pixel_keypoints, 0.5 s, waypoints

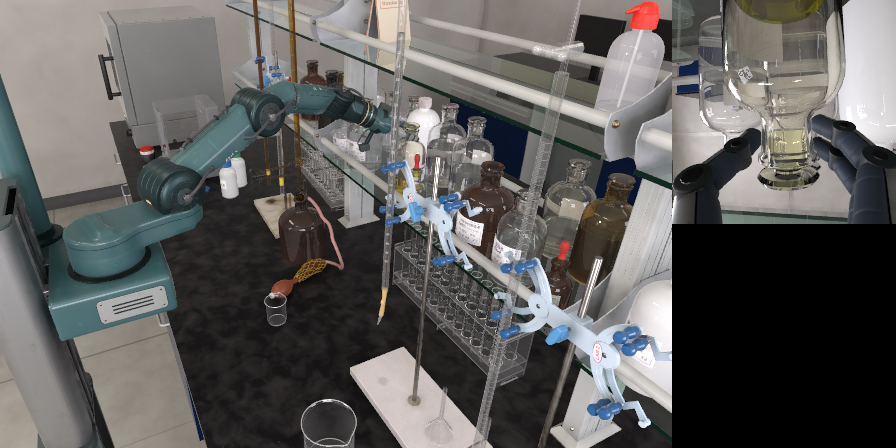R 192 -231 1303, 85 27 46, -30 -48 83, 34, tips 0 -23 123, 10 26 124, -10 25 124. Camera 917, -1 -86 -50

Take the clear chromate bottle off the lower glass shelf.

R535341499575370505570363492t500534481i500471488m500470488
